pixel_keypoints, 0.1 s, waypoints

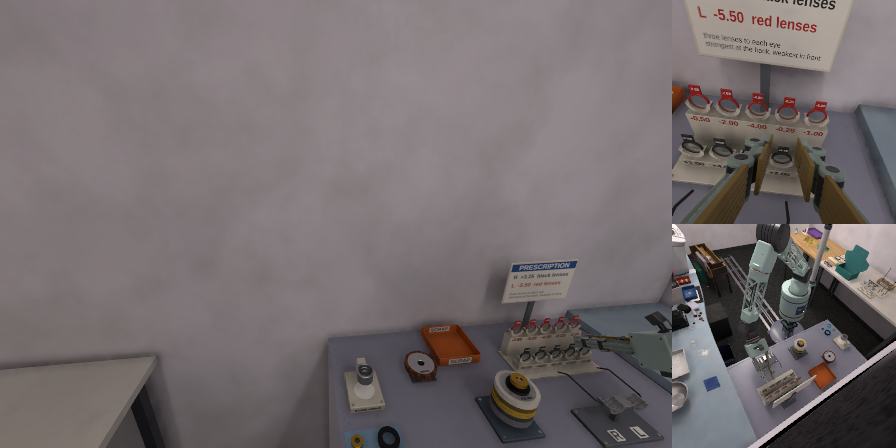R 780 361 831, -9 31 95, 99 -3 10, 34. Camera 757, 0 -94 -34

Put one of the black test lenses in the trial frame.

R786679525738674522752672521
